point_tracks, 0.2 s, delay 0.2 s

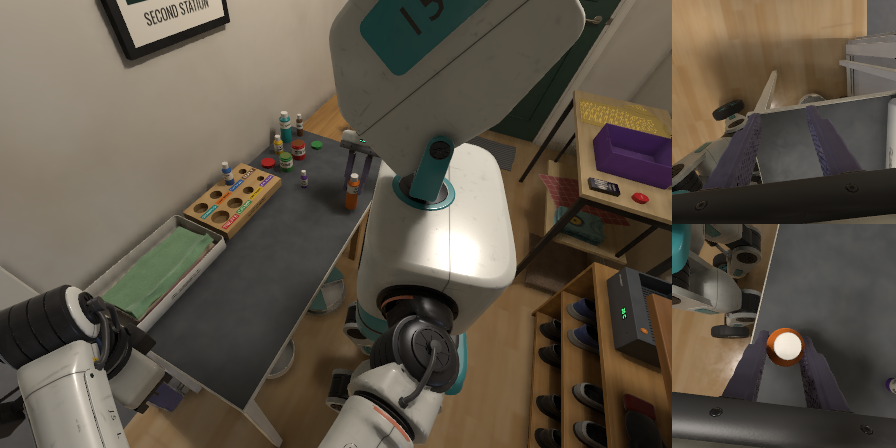R 53 -111 947, -20 88 42, -93 -31 21, 35. L -282 265 480, -5 65 76, -89 -37 26, 52. Base. Camera 728, 5 -66 -75
0: (361.2, 149.7, 0.897)
1: (360.3, 190.1, 0.941)
2: (343.8, 185.0, 0.953)
10: (120.5, 367.8, 0.390)
11: (140.8, 378.4, 0.490)
12: (174.1, 401.8, 0.471)
base: (0.000, 0.000, 0.000)

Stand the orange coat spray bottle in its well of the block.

0: (357.1, 141.6, 0.868)
1: (351.7, 182.9, 0.913)
2: (338.9, 177.3, 0.927)
10: (120.5, 367.9, 0.389)
11: (140.8, 378.5, 0.490)
12: (174.1, 401.9, 0.471)
